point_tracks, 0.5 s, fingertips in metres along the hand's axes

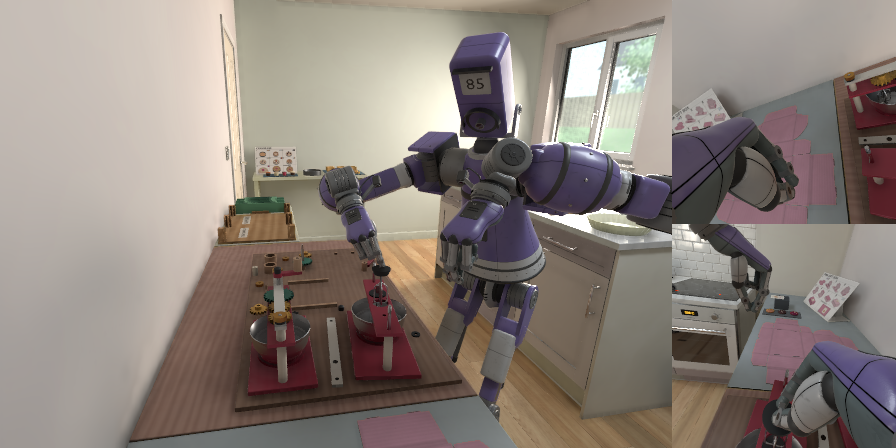R 103 86 845, 44 88 19, -9 25 -97, 0, tips 14 39 124, 16 56 125, 7 45 63, -10 43 56. L 215 92 655, 0 96 28, 76 -18 62, 0, tips 14 -41 124, 24 -50 125, 6 -50 125, -10 -41 61. Base. Camera 542, 0 -96 -28
0: (357.4, 214.4, 0.823)
1: (379.5, 258.9, 0.855)
2: (379.7, 261.9, 0.835)
3 thumb: (0.014, 0.039, 0.124)
4 index: (0.016, 0.056, 0.125)
5 middle: (0.007, 0.045, 0.063)
6 ring: (-0.010, 0.043, 0.056)
10: (461.2, 209.3, 0.622)
11: (458.2, 272.9, 0.662)
12: (451.9, 275.9, 0.649)
13 thumb: (0.014, -0.041, 0.124)
14 index: (0.024, -0.050, 0.125)
15 middle: (0.006, -0.050, 0.125)
16 ring: (-0.010, -0.041, 0.061)
base: (0.000, 0.000, 0.000)

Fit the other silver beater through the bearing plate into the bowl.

0: (357.0, 233.0, 0.835)
1: (378.8, 276.1, 0.867)
2: (379.0, 279.5, 0.848)
3 thumb: (0.017, 0.053, 0.120)
4 index: (0.019, 0.042, 0.120)
5 middle: (0.006, 0.045, 0.063)
6 ring: (-0.010, 0.042, 0.056)
13 thumb: (0.015, -0.044, 0.123)
14 index: (0.023, -0.048, 0.124)
15 middle: (0.006, -0.048, 0.124)
